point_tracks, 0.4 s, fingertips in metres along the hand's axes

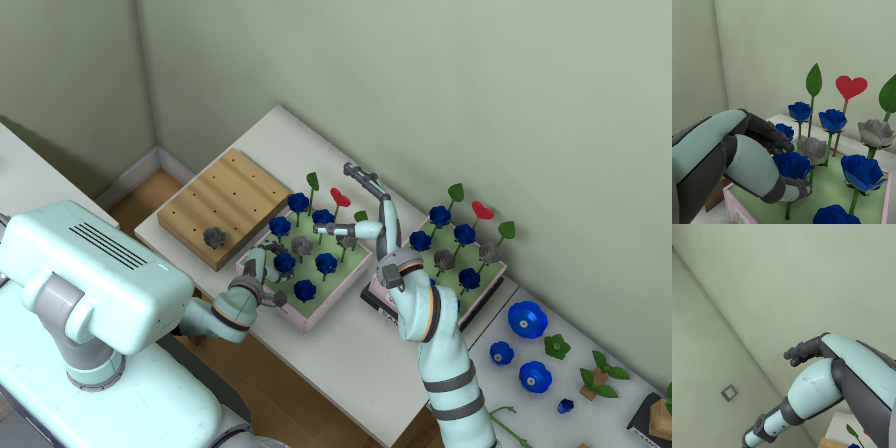R 0 -34 1104, -91 -37 21, 42 -83 37, 81, tips 13 -10 103, 18 89 104, 3 90 105. L -99 71 1546, 60 2 80, 33 90 -27, 33, tips 13 -12 105, 18 -59 106, 3 -58 105. Base. Camera 1537, 10 -48 -87
0: (415.9, 230.3, 1.078)
1: (318.9, 228.4, 1.085)
2: (350.0, 168.5, 1.122)
3 thumb: (0.013, -0.010, 0.103)
4 index: (0.018, 0.089, 0.104)
5 middle: (0.003, 0.090, 0.105)
10: (240.0, 261.3, 1.450)
11: (287.8, 272.8, 1.539)
12: (279.0, 247.5, 1.554)
13 thumb: (0.013, -0.012, 0.105)
14 index: (0.018, -0.059, 0.106)
15 middle: (0.003, -0.058, 0.105)
base: (0.000, 0.000, 0.000)

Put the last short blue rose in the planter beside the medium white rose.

0: (416.0, 230.3, 1.078)
1: (319.0, 228.4, 1.085)
2: (350.0, 168.5, 1.122)
10: (239.5, 266.9, 1.467)
11: (286.6, 277.3, 1.556)
12: (278.4, 253.5, 1.570)
13 thumb: (0.013, -0.014, 0.105)
14 index: (0.018, -0.058, 0.105)
15 middle: (0.003, -0.056, 0.105)
